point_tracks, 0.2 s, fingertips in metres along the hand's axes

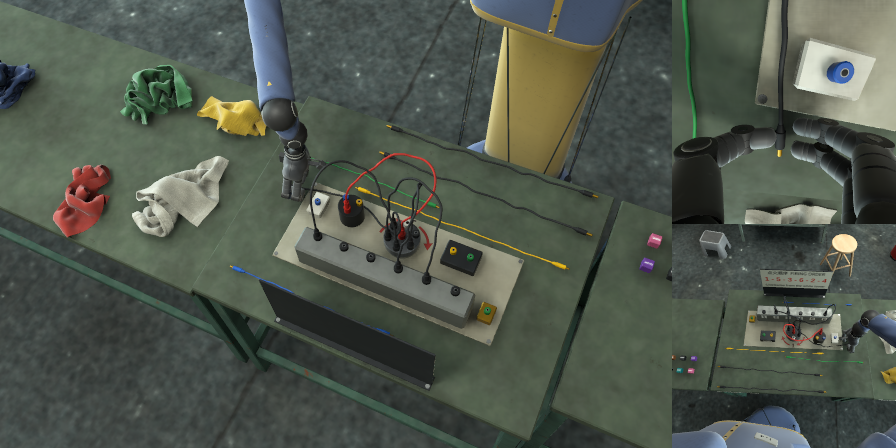R -110 -112 2049, 2 49 87, -30 83 -46, 18, tips 0 -21 159, 15 19 160, -15 20 160. Base. Camera 2623, -9 -47 -88
0: (295.8, 163.4, 1.944)
1: (300.5, 180.9, 2.057)
2: (296.4, 191.0, 2.040)
3 thumb: (0.000, -0.021, 0.159)
4 index: (0.015, 0.019, 0.160)
5 middle: (-0.015, 0.020, 0.160)
base: (0.000, 0.000, 0.000)

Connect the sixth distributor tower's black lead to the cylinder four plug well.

0: (295.9, 164.1, 1.947)
1: (300.3, 181.4, 2.061)
2: (296.3, 191.6, 2.043)
4 index: (0.015, 0.020, 0.160)
5 middle: (-0.015, 0.020, 0.161)
